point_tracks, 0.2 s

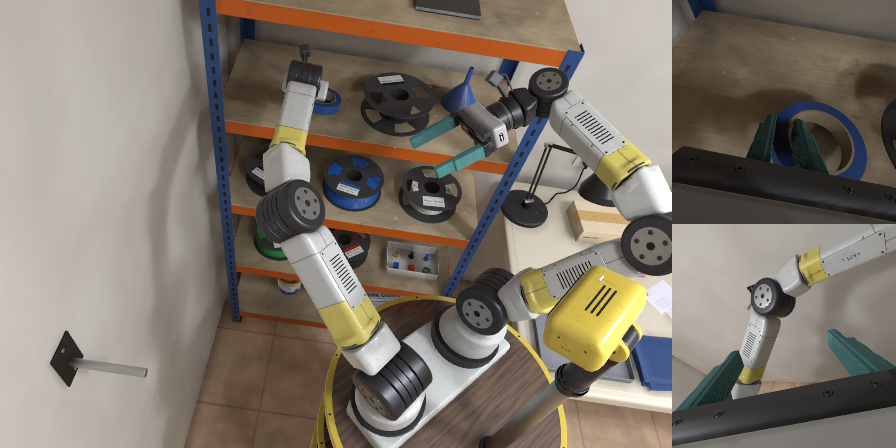R 183 -137 1032, -89 46 3, -27 -58 77, 110. L -82 -360 1428, -4 -13 99, 97 21 7, 22. Camera 945, 11 -62 -78
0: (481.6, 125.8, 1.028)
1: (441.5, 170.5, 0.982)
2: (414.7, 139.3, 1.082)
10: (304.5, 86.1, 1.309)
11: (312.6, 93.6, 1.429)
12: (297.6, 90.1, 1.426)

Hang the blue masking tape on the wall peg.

0: (481.6, 125.9, 1.027)
1: (441.5, 170.7, 0.981)
2: (414.7, 139.3, 1.081)
10: (295.5, 92.7, 1.275)
11: (302.3, 105.0, 1.395)
12: (295.2, 102.5, 1.395)
